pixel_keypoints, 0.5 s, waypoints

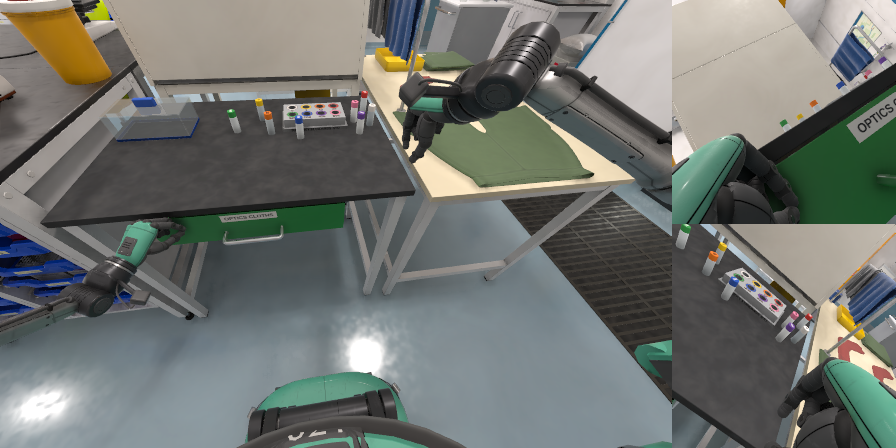R 151 -151 458, -4 52 85, -18 -85 50, 13, tips 15 27 124, 15 67 125, 6 43 74, -10 40 66, -21 39 59. L -420 16 603, 23 -19 96, -15 96 23, 0, tips 14 -37 123, 19 -48 123, 6 -44 68, -10 -41 61, -22 -40 55. Base. Head -8 42. Camera 1250, 2 -62 -78

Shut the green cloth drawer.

R596298504575399499569379506t500500500i500500500m500500499r500500499l500500500 L300530513346514511345499505t500497499i500498501m500500501r500501501l500500500 B500500500
